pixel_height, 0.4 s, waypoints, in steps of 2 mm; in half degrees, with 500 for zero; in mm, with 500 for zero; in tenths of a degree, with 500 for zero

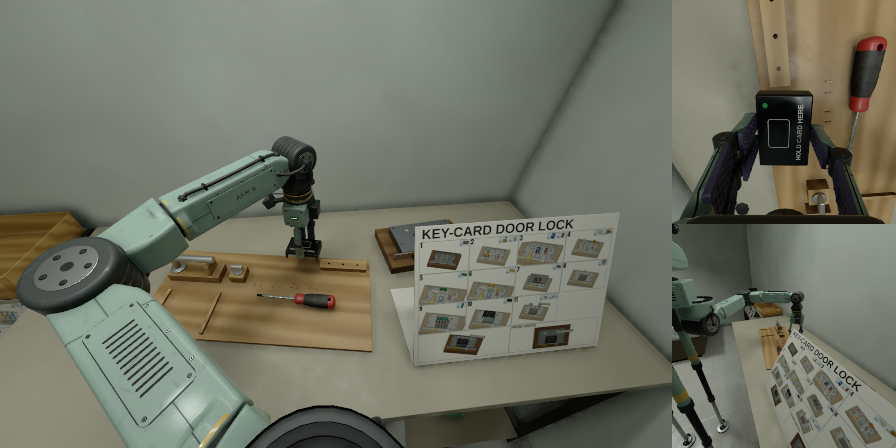R -86 492 479, -1 100 0, -17 0 -99, 56. Base. Camera 1354, 0 66 75, 100 0 0

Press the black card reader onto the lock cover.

R356231440501484500490 B500500500
